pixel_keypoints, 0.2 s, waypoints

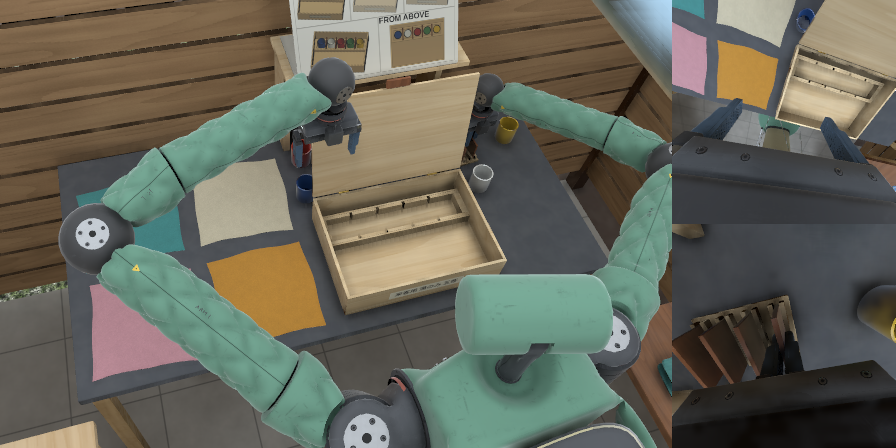R 394 -247 1888, -7 55 83, 92 -28 27, 5. L -23 -150 1356, -7 55 83, 93 -25 25, 110. Base. Camera 1450, 7 -55 -83

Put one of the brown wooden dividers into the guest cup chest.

R643326491630370492634367491 L492336500516384500460405500
